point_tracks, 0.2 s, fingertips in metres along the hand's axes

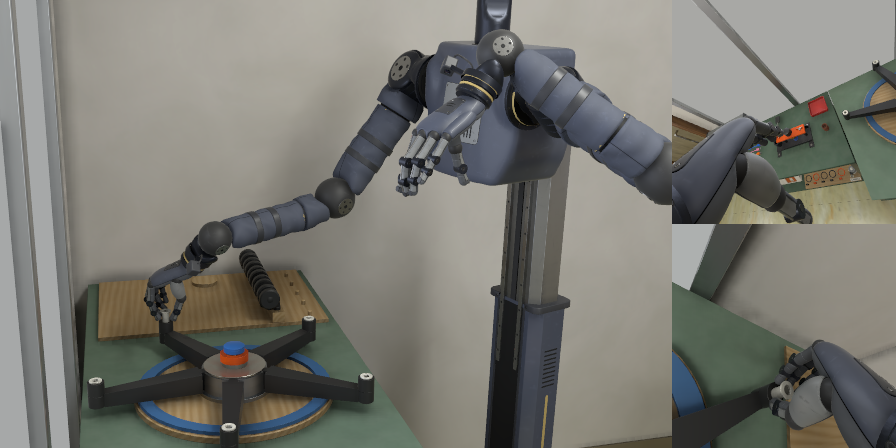R -380 201 1891, -8 91 40, -99 -12 8, 18, tips 15 29 124, 21 61 125, 4 62 125, -13 57 121, -28 59 109. L 153 -65 1321, -2 96 27, 86 -13 50, 96, tips 15 12 123, 21 -106 124, 4 -106 125, -13 -107 122, -28 -104 102. Base. Camera 796, 2 -96 -27
0: (164.5, 265.2, 1.844)
1: (172.6, 314.5, 1.890)
2: (156.1, 312.3, 1.893)
3 thumb: (0.015, 0.029, 0.124)
4 index: (0.021, 0.061, 0.125)
5 middle: (0.004, 0.062, 0.125)
6 ring: (-0.013, 0.057, 0.121)
7 little: (-0.028, 0.059, 0.109)
10: (436.9, 103.7, 1.289)
11: (462.3, 177.2, 1.350)
12: (402.8, 184.7, 1.292)
13 thumb: (0.015, 0.012, 0.123)
14 index: (0.021, -0.106, 0.124)
15 middle: (0.004, -0.106, 0.125)
16 ring: (-0.013, -0.107, 0.122)
17 little: (-0.028, -0.104, 0.102)
base: (0.000, 0.000, 0.000)

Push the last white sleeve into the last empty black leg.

0: (164.5, 264.9, 1.844)
1: (176.4, 314.8, 1.889)
2: (152.2, 311.5, 1.893)
3 thumb: (0.015, 0.021, 0.124)
4 index: (0.021, 0.072, 0.125)
5 middle: (0.004, 0.072, 0.125)
6 ring: (-0.013, 0.070, 0.121)
7 little: (-0.028, 0.071, 0.110)
10: (437.0, 103.6, 1.289)
11: (462.3, 177.1, 1.350)
12: (402.8, 184.6, 1.292)
